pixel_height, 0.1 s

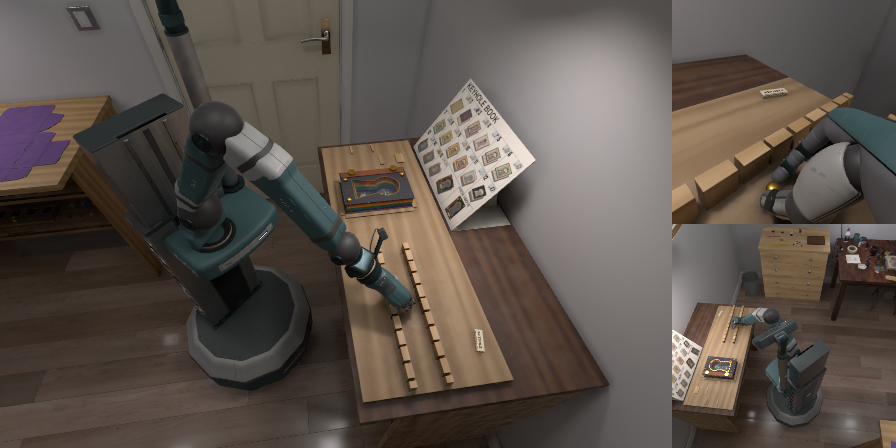R 169 778 396, 44 86 27, 53 0 -85, 3, tips 15 34 124, 16 59 125, 6 43 71. Base. Camera 811, -1 77 63, 100 2 0

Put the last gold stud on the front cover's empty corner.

R404288032500496500497t500503500i500498499m500500500 B500500500
